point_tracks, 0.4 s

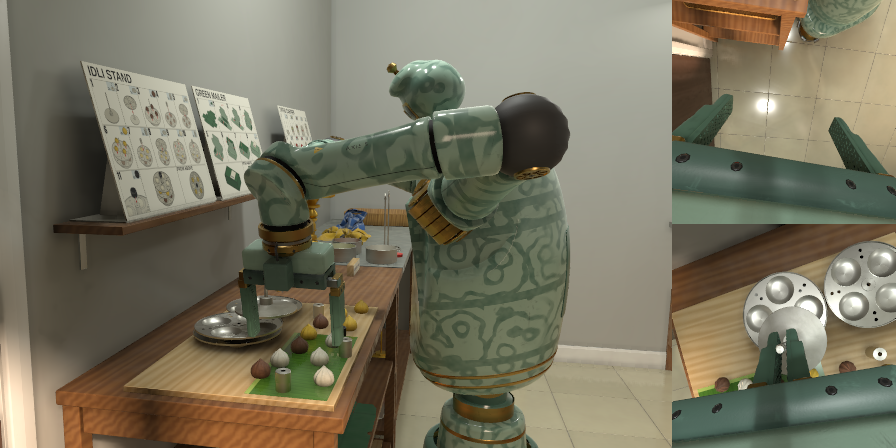R -159 52 1284, -47 85 26, 29 -13 95, 8. L -56 143 776, 5 95 30, 95 4 -30, 110. Base. Camera 448, 1 -99 -14
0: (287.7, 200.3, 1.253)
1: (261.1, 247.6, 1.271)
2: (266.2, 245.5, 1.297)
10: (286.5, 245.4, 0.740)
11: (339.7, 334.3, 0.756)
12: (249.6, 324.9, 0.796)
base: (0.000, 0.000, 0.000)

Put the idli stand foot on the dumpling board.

0: (266.4, 203.2, 1.171)
1: (237.5, 254.7, 1.176)
2: (239.1, 252.8, 1.196)
10: (286.9, 245.2, 0.740)
11: (340.1, 334.2, 0.757)
12: (249.9, 324.7, 0.796)
